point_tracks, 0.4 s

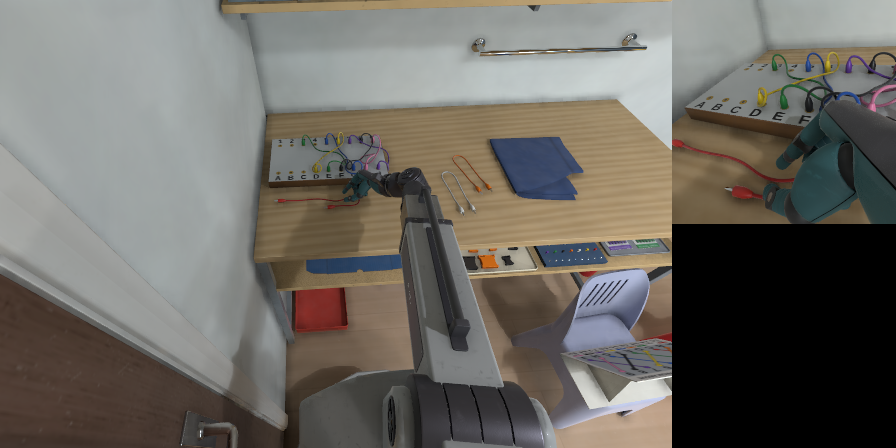R 33 -92 981, -71 52 48, -15 -78 61, 4, tips 15 31 122, 15 64 122, 6 36 87, -9 31 78, -18 32 70. Base. Head -5 53. Camera 1606, 0 -60 -80
0: (375.5, 170.3, 0.924)
1: (346.4, 196.3, 0.974)
2: (345.0, 190.7, 0.989)
3: (0.015, 0.031, 0.122)
4: (0.015, 0.064, 0.122)
5: (0.006, 0.036, 0.087)
6: (-0.009, 0.031, 0.078)
7: (-0.018, 0.032, 0.070)
base: (0.000, 0.000, 0.000)
head: (-0.081, 0.929)

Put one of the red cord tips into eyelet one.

0: (364.2, 177.0, 0.930)
1: (336.1, 202.9, 0.979)
2: (334.8, 197.2, 0.994)
3: (0.015, 0.030, 0.122)
4: (0.015, 0.064, 0.123)
6: (-0.008, 0.031, 0.077)
